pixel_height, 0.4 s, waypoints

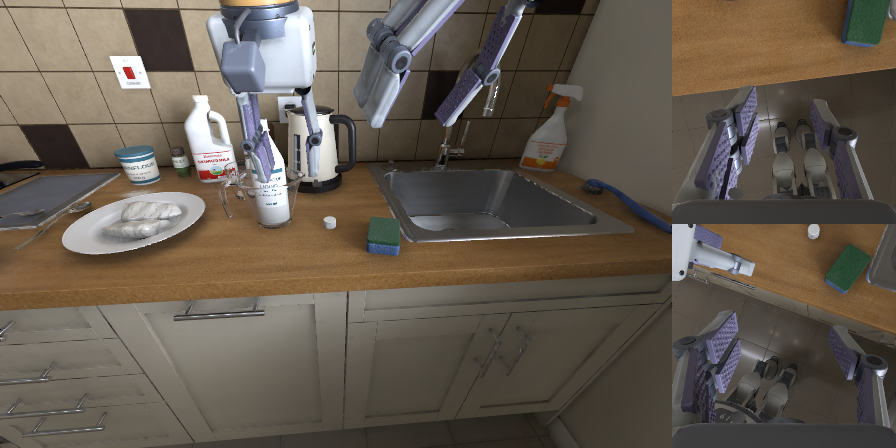R 71 30 255, -33 87 37, 90 16 42, 80. L -60 104 317, 2 96 27, 100 -1 -4, 48. Camera 322, 0 53 85, 100 0 0

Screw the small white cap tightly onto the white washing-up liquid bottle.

R412128260536474523500 L330187129525510498500
